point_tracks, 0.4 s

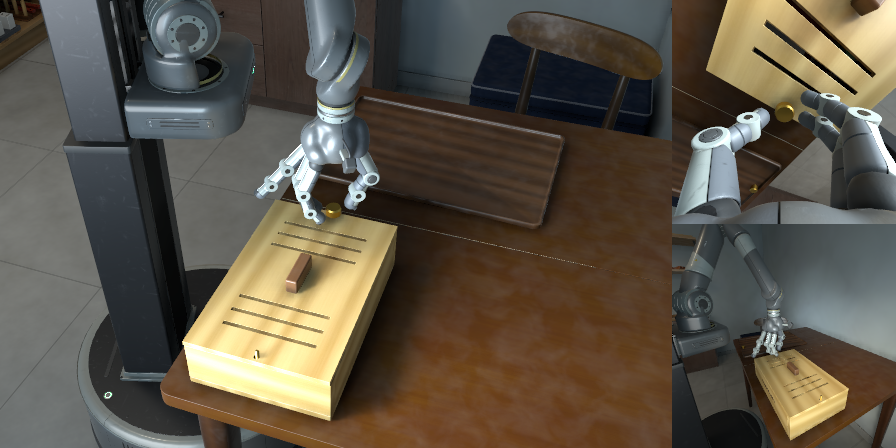R -4 -42 1315, -2 77 64, -98 11 -17, 39, tips 0 -32 176, 30 30 178, 0 30 178, -30 123 158. Base. Camera 936, 1 -77 -64
0: (334.2, 142.0, 1.238)
1: (349.1, 197.5, 1.320)
2: (316.1, 201.0, 1.310)
3: (0.000, -0.032, 0.176)
4: (0.030, 0.030, 0.178)
5: (0.000, 0.030, 0.178)
6: (-0.030, 0.123, 0.158)
base: (0.000, 0.000, 0.000)

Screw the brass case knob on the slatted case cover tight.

0: (330.9, 141.4, 1.238)
1: (338.5, 190.6, 1.333)
2: (321.4, 208.1, 1.293)
5: (0.000, 0.031, 0.178)
6: (-0.030, 0.125, 0.156)
